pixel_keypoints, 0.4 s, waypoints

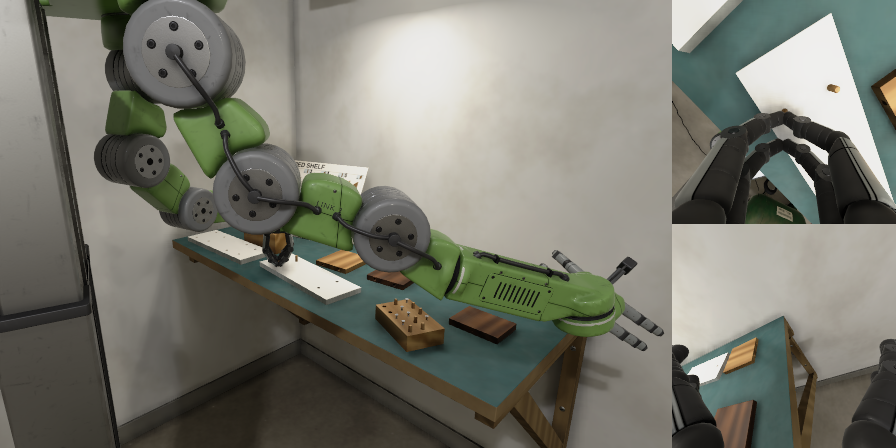R 496 139 816, 58 10 81, 60 62 -51, 126, tips 18 -101 127, 18 102 129, -18 102 129, -18 -102 129. L -171 105 1279, 0 95 30, 99 -5 15, 0, tips 18 4 145, 18 -5 147, -18 -7 147, -18 5 147. Base. Camera 503, 0 -96 -28

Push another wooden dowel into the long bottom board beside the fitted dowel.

R752610502725568501794648501t500500500i500500500m500500500r500500500 L440497502445555500439556500t500495499i500511496m500511495r500490495 B500500500
